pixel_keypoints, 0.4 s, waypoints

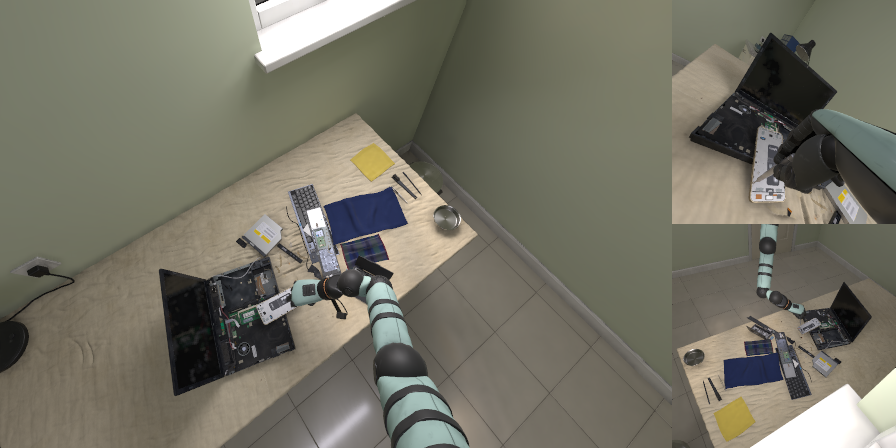R -124 260 883, -30 40 87, -95 -2 -32, 0, tips 15 39 124, 21 54 125, 5 51 124, -12 43 55, -28 40 51. Base. Camera 1777, 0 -38 -93

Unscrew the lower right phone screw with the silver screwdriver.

R466618491464619498458624497t501514495i499488495m500495498r500499501l500500500
